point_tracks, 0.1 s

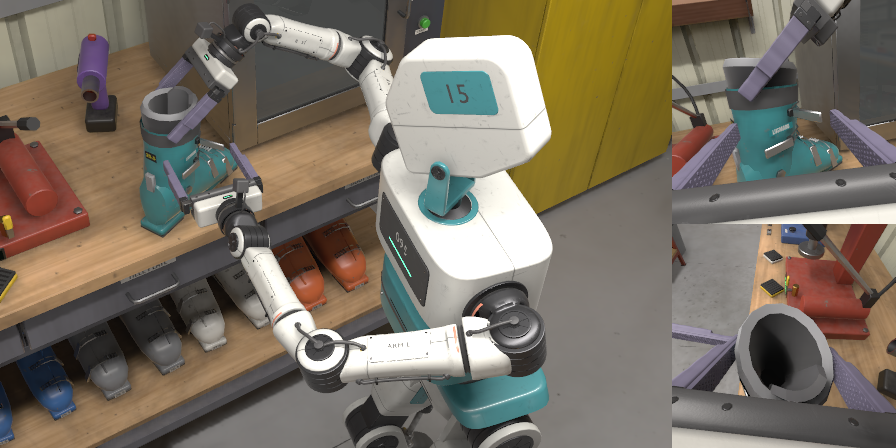R -344 -212 1984, -69 69 20, -45 -63 63, 115. L -269 -129 1977, -43 -63 65, 90 -27 33, 128. Camera 1516, 4 -71 -71
0: (203.3, 73.6, 1.960)
1: (175.1, 136.4, 1.942)
2: (152.1, 98.2, 2.027)
10: (221.6, 195.3, 1.899)
11: (235.1, 149.3, 2.002)
12: (164.7, 168.1, 1.953)

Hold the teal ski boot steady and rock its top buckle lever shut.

0: (203.8, 74.3, 1.959)
1: (174.6, 135.8, 1.945)
2: (153.0, 99.4, 2.022)
10: (222.7, 194.9, 1.900)
11: (235.0, 149.2, 2.003)
12: (165.1, 168.8, 1.953)
